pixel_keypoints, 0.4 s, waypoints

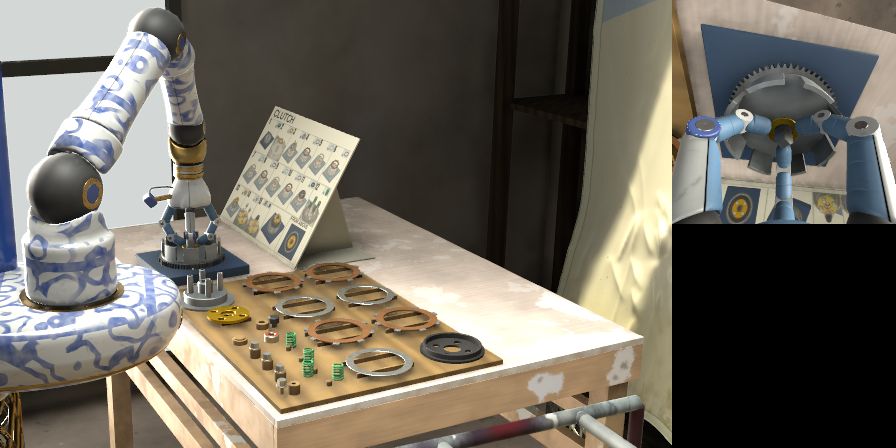R -298 47 2145, -1 95 30, -14 -30 94, 29, tips 0 -24 132, 19 11 132, -19 11 132. Base. Camera 708, 1 -96 -29

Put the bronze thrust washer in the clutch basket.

R353449500355538499355526501t500498500i502501500m498501500 B500500500
